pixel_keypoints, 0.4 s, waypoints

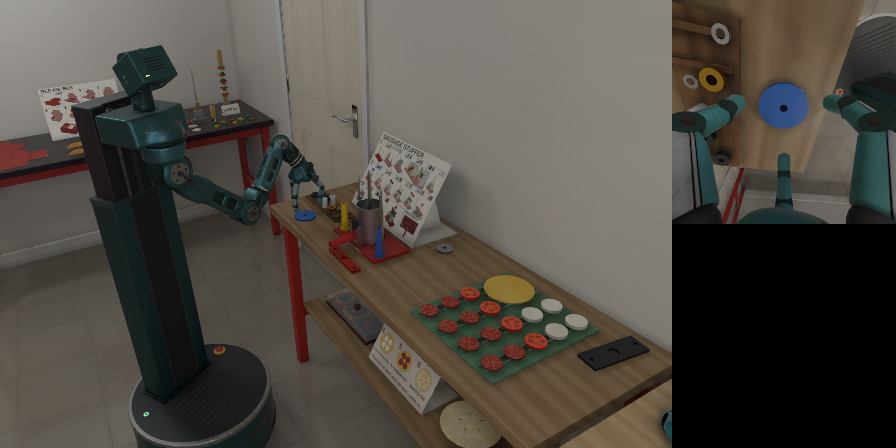R -119 -84 1990, 5 88 47, -99 10 -8, 102, tips 0 -59 152, 51 30 153, -51 30 153. Base. Camera 906, -5 -89 -46

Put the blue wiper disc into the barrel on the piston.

R466440514486481513451485513t500500500i500500500m499501500
